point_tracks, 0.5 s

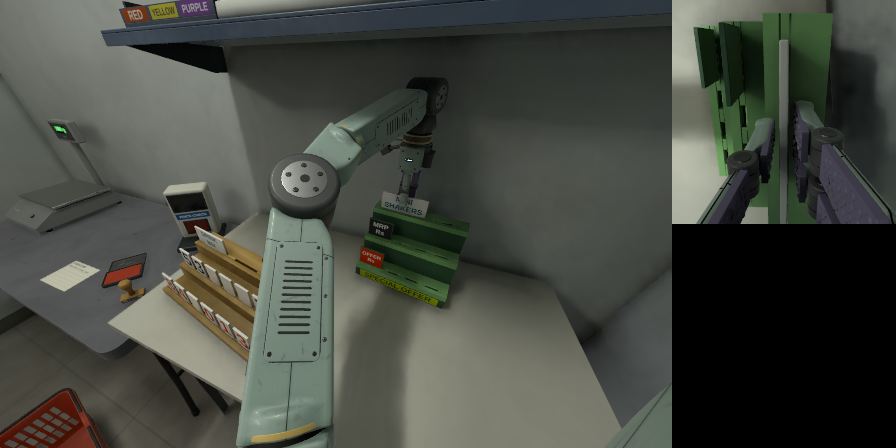R 187 -67 611, -1 83 56, 50 -48 72, 13. Base. Camera 1353, 0 -83 -56
0: (412.5, 154.5, 0.543)
1: (401.8, 200.9, 0.599)
2: (405.3, 196.0, 0.622)
base: (0.000, 0.000, 0.000)

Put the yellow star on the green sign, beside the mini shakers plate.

0: (413.9, 143.1, 0.527)
1: (402.8, 191.9, 0.583)
2: (406.2, 187.2, 0.607)
